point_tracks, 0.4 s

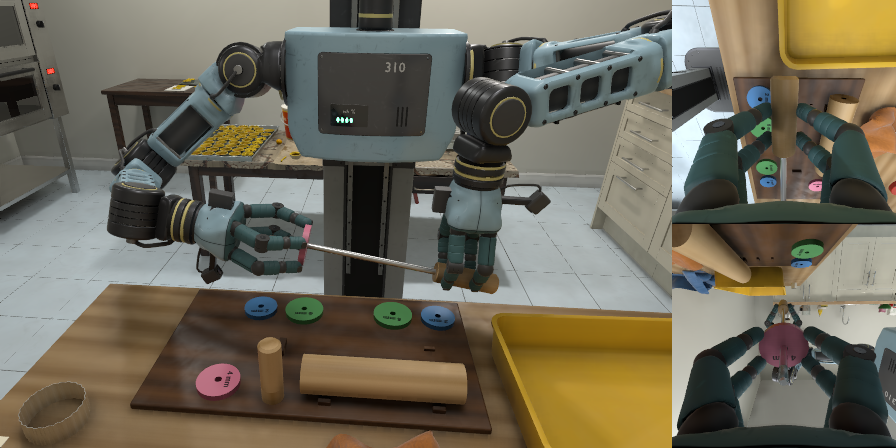R -53 26 614, 98 20 2, 7 -44 89, 40, tips 19 -28 131, 19 28 131, -19 28 131, -19 -29 131. L 168 68 614, -4 89 45, -8 44 -89, 20, tips 19 18 130, 19 -18 131, -19 -18 131, -19 18 131. Base. Camera 457, 1 -90 -44
0: (208.9, 224.8, 0.611)
1: (292.6, 253.6, 0.587)
2: (299.1, 232.2, 0.640)
3: (0.019, -0.028, 0.131)
4: (0.019, 0.028, 0.131)
5: (-0.019, 0.028, 0.131)
6: (-0.019, -0.029, 0.131)
10: (473.7, 191.2, 0.561)
11: (460.7, 281.1, 0.597)
12: (455.7, 265.0, 0.632)
13: (0.019, 0.018, 0.130)
14: (0.019, -0.018, 0.131)
15: (-0.019, -0.018, 0.131)
16: (-0.019, 0.018, 0.131)
base: (0.000, 0.000, 0.000)

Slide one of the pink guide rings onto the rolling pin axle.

0: (208.2, 225.2, 0.611)
1: (291.1, 256.3, 0.582)
2: (299.0, 230.9, 0.646)
3: (0.019, -0.035, 0.131)
4: (0.019, 0.035, 0.131)
5: (-0.019, 0.035, 0.131)
6: (-0.019, -0.036, 0.131)
10: (473.7, 190.9, 0.561)
11: (459.5, 277.7, 0.603)
12: (456.4, 267.6, 0.626)
13: (0.019, -0.010, 0.115)
14: (0.019, 0.025, 0.100)
15: (-0.019, 0.025, 0.100)
16: (-0.019, -0.024, 0.101)
